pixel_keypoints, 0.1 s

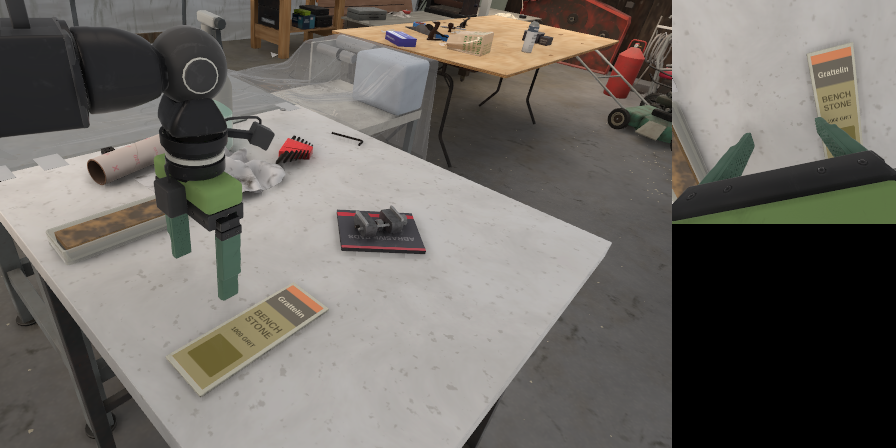R -172 55 583, -11 82 56, 72 45 -52, 96. Camera 433, 10 -83 -55

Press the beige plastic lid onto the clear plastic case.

R402478433377567444434641436
